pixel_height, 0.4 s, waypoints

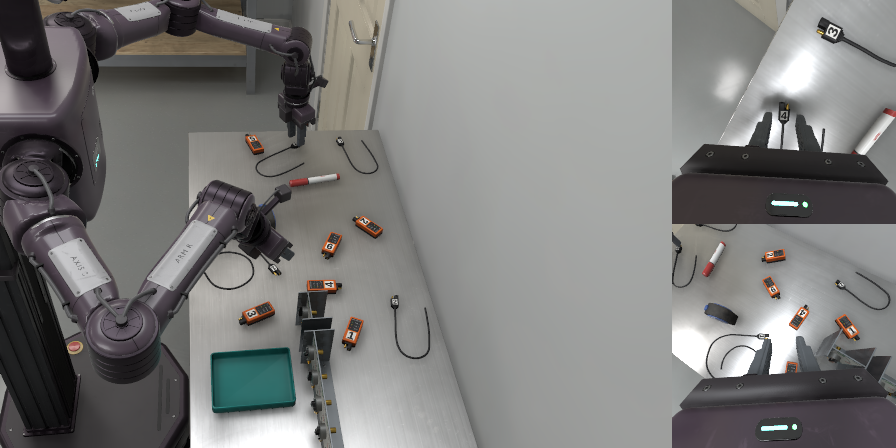R -8 1011 913, 40 82 41, 71 0 -70, 34. L 9 1148 1448, 5 100 4, 60 0 -80, 34. Base. Camera 1182, 7 71 70, 99 -10 0

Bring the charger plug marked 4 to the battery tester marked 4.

R280247171 L295142011500501500500 B500500500
